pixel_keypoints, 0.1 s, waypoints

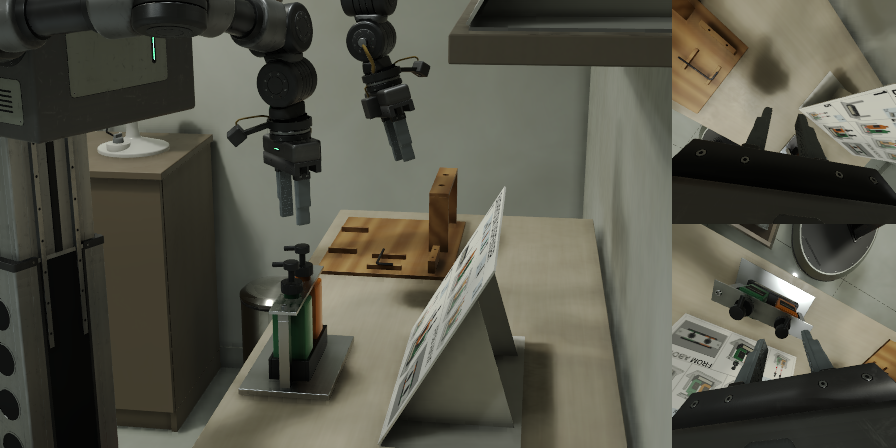R -65 -18 1737, 4 96 29, -48 -23 85, 48. L 120 -125 1960, 28 94 17, 29 9 -95, 34. Camera 733, -1 -96 -29

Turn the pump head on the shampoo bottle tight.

R450371499470487503441477497 L548296500
